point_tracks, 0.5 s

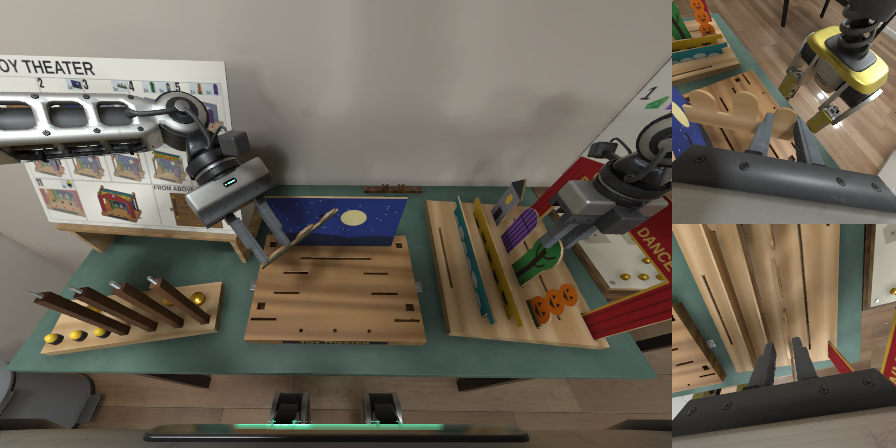R 398 29 443, 0 63 78, 100 3 -2, 24. L -96 35 372, 54 83 17, -71 55 -43, 29. Base. Head 0 52. Camera 526, 0 -61 -79
0: (616.8, 190.4, 0.350)
1: (544.6, 238.9, 0.444)
2: (569.6, 239.6, 0.443)
10: (222.1, 177.7, 0.351)
11: (257.5, 256.0, 0.362)
12: (284.2, 236.8, 0.383)
base: (0.000, 0.000, 0.000)
head: (0.001, 0.909)

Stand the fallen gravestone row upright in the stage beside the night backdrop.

0: (607.5, 149.6, 0.304)
1: (540.9, 226.4, 0.381)
2: (562.3, 211.0, 0.400)
10: (222.0, 177.6, 0.351)
11: (265.2, 250.4, 0.368)
12: (277.0, 241.9, 0.377)
head: (0.001, 0.908)
